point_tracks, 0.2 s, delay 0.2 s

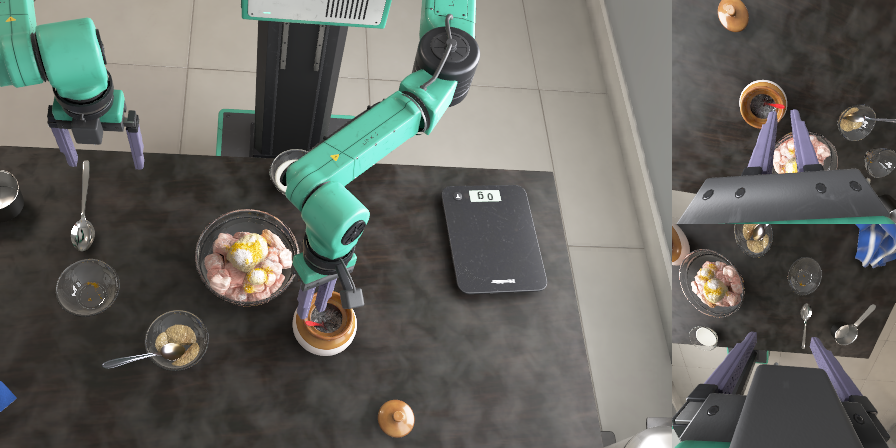R -325 -92 1016, -12 45 88, -99 -4 -12, 80. L -37 126 1096, -17 60 79, -86 31 -41, 20. Camera 1170, 12 -45 -88
0: (89.1, 107.3, 0.910)
1: (140.8, 159.3, 1.022)
2: (67.9, 156.0, 1.010)
10: (322.9, 262.4, 1.001)
11: (299.5, 310.7, 1.087)
12: (322.1, 301.4, 1.104)

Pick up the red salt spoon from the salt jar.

0: (89.1, 107.3, 0.910)
1: (140.7, 159.5, 1.022)
2: (67.8, 156.1, 1.010)
10: (321.0, 273.6, 1.030)
11: (297.9, 320.2, 1.115)
12: (319.8, 310.9, 1.132)
